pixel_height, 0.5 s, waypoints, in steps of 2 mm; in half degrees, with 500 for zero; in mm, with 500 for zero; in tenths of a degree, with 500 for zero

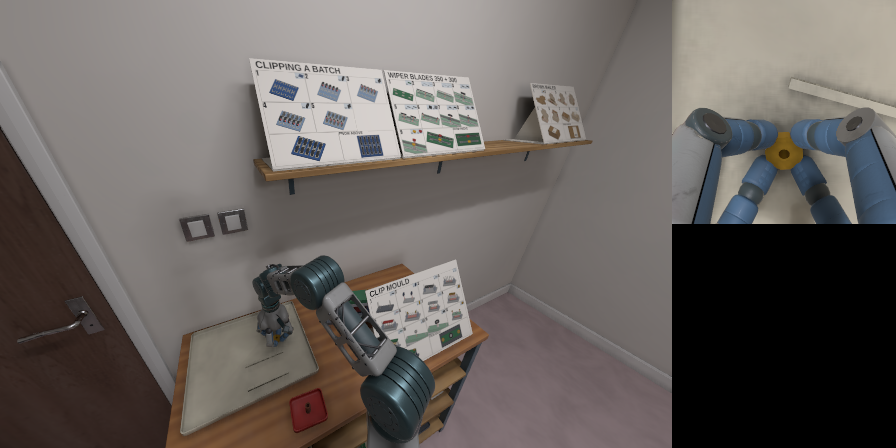R -224 761 566, 0 100 0, -100 0 7, 23, tips 0 -20 157, 21 0 157, 0 21 157, -21 0 157. Base. Camera 1589, 0 45 89, 100 0 0

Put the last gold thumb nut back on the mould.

R292314449500439500485t500509496i485500493m500487494r515500493 B500500500
